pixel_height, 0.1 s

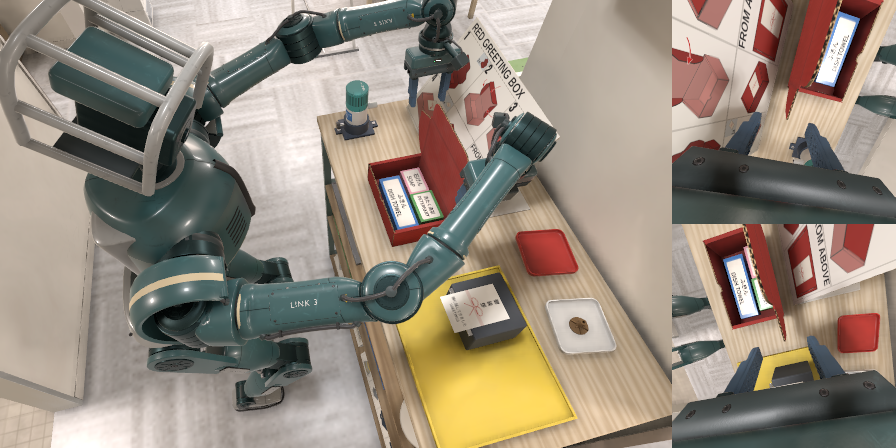R 262 663 484, -5 98 21, 98 0 21, 63. L 199 670 774, 3 99 -11, -97 0 -25, 62. Base. Camera 878, -2 84 54, 100 2 0

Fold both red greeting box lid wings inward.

R478195214500499499500 L426097209 B500500500
